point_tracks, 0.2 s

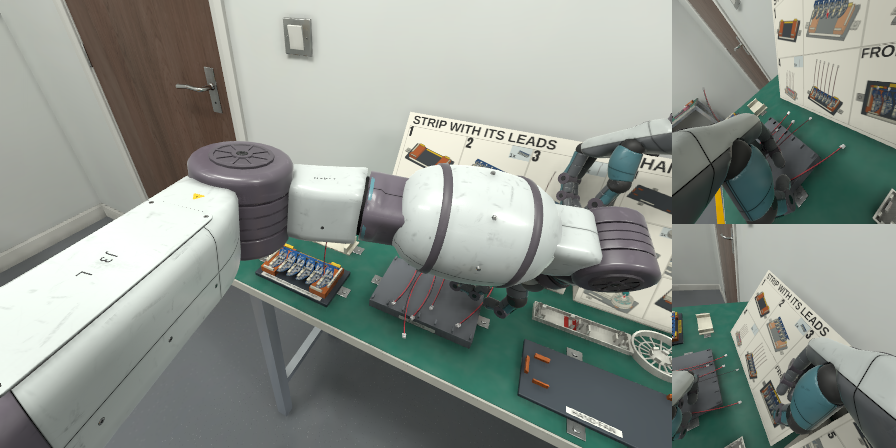R 438 -32 584, -22 88 41, -22 -46 86, 14, tips 21 40 153, 30 75 154, 6 75 154. L 264 147 605, 0 79 61, 68 45 -58, 4, tips 24 -41 133, 27 -75 135, 9 -55 93. Base. Camera 530, 0 -79 -61
0: (617.0, 139.1, 0.535)
1: (587.1, 209.2, 0.569)
2: (570.5, 201.4, 0.599)
3: (0.021, 0.040, 0.153)
4: (0.030, 0.075, 0.154)
5: (0.006, 0.075, 0.154)
10: (496.2, 254.7, 0.532)
11: (482.5, 305.6, 0.598)
12: (470.6, 297.9, 0.612)
13: (0.024, -0.041, 0.133)
14: (0.027, -0.075, 0.135)
15: (0.009, -0.055, 0.093)
base: (0.000, 0.000, 0.000)

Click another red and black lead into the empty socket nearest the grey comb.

0: (616.8, 139.3, 0.535)
1: (586.9, 209.4, 0.570)
2: (570.4, 201.6, 0.599)
3: (0.022, 0.040, 0.153)
4: (0.030, 0.076, 0.155)
5: (0.006, 0.075, 0.155)
10: (494.9, 258.7, 0.540)
11: (481.5, 308.4, 0.607)
12: (469.8, 300.8, 0.621)
15: (0.009, -0.055, 0.092)
